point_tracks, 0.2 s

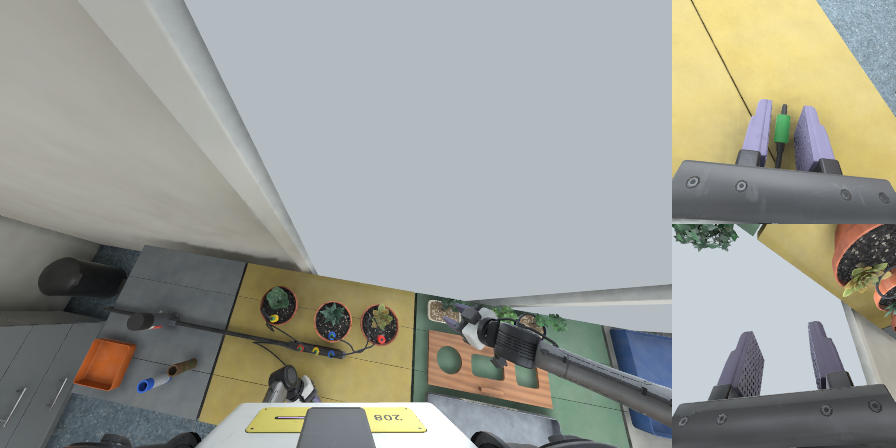R 357 274 667, -27 3 96, -76 60 -23, 44. L -79 655 813, 57 75 34, -71 66 -26, 25. Base. Head 0 69. Camera 1023, 0 -36 -93
0: (493.0, 332.8, 0.552)
1: (461.6, 307.6, 0.675)
2: (447.8, 322.7, 0.660)
10: (292.4, 386.8, 0.772)
11: (308.7, 408.7, 0.807)
12: (317.8, 398.1, 0.819)
base: (0.000, 0.000, 0.000)
head: (-0.002, 1.199)

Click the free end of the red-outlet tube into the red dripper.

0: (492.9, 332.8, 0.552)
1: (461.5, 307.7, 0.675)
2: (447.7, 322.7, 0.660)
10: (292.4, 386.7, 0.774)
11: (308.7, 408.5, 0.810)
12: (317.7, 397.9, 0.821)
